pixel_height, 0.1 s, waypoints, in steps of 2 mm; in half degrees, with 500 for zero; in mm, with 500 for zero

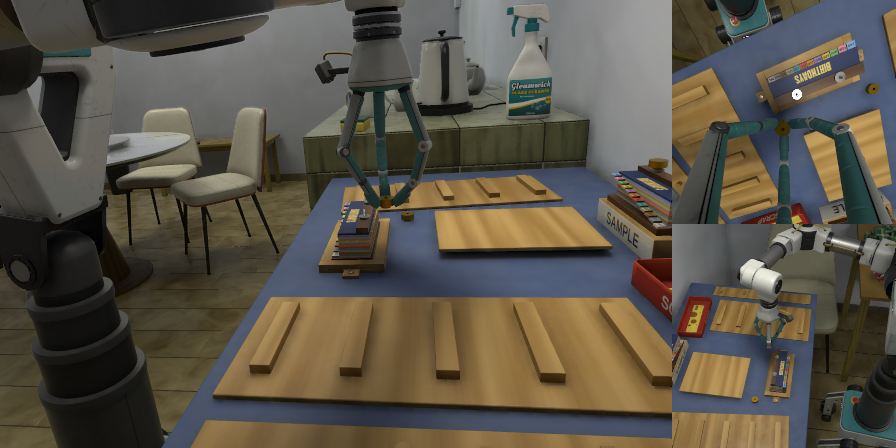R 54 182 632, 0 100 0, 87 0 49, 17, tips 0 -16 198, 12 7 199, -13 8 198. Camera 1084, -3 32 95, 100 8 0

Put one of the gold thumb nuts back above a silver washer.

R364193449500498500485t500510497i488493496m512493496
